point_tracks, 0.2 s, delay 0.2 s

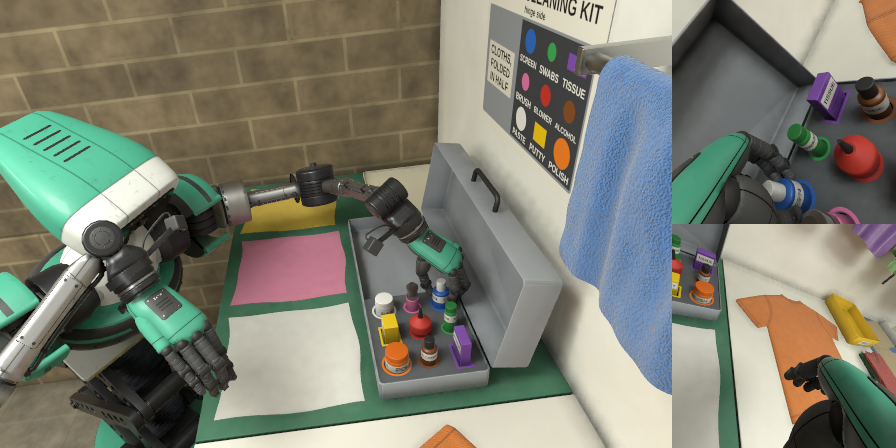R -203 203 703, 10 83 54, 82 24 -52, 96, tips 15 -12 123, 21 106 124, 4 106 125, -13 107 122, -28 104 102. L 204 135 922, 15 78 61, -86 -20 47, 25, tips 14 -26 125, 24 -65 125, 6 -67 125, -10 -43 56, -22 -42 51. Base. Camera 707, -10 -83 -55
0: (176.6, 299.4, 0.637)
1: (174.0, 344.6, 0.733)
2: (226.3, 375.2, 0.673)
3: (0.015, -0.012, 0.123)
4: (0.021, 0.106, 0.124)
5: (0.004, 0.106, 0.125)
6: (-0.013, 0.107, 0.122)
7: (-0.028, 0.104, 0.102)
10: (438.2, 246.2, 0.848)
11: (428.5, 288.9, 0.933)
12: (450.6, 295.1, 0.911)
13: (0.014, -0.026, 0.125)
14: (0.024, -0.065, 0.125)
15: (0.006, -0.067, 0.125)
16: (-0.010, -0.043, 0.056)
17: (-0.022, -0.042, 0.051)
base: (0.000, 0.000, 0.000)

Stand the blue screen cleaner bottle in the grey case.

0: (176.7, 299.4, 0.637)
1: (174.1, 344.6, 0.733)
2: (226.4, 375.2, 0.673)
10: (437.9, 246.1, 0.850)
11: (426.9, 288.3, 0.935)
12: (451.8, 295.3, 0.911)
13: (0.014, -0.023, 0.125)
14: (0.024, -0.068, 0.125)
15: (0.006, -0.070, 0.125)
